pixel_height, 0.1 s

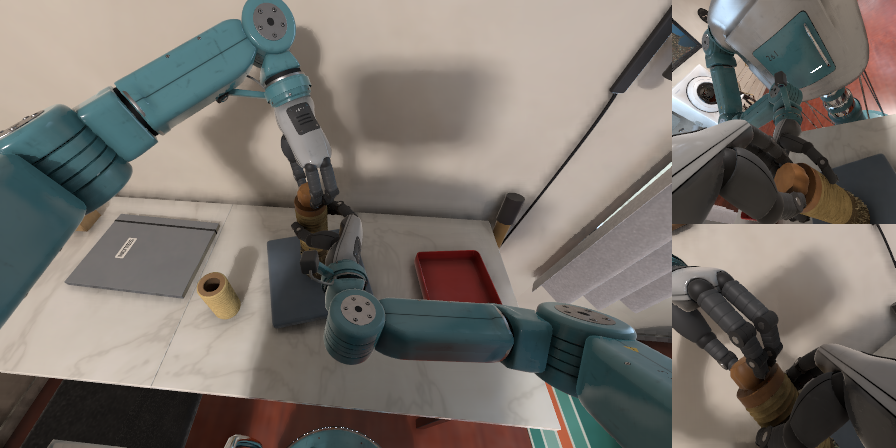R -42 377 333, -69 26 68, 70 0 71, 49, tips 15 14 124, 21 77 125, 4 78 125. L -43 316 334, 0 100 0, -58 0 81, 27, tips 15 -26 124, 22 -69 125, 4 -66 125. Base. Head 5 50. Camera 581, 0 77 64, 100 0 0

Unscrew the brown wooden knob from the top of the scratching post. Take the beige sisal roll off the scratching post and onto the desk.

R312216204500500500484t503539489i500475494m500485496 L309191265500487501485t504467487i498525491m501509497 B500500500
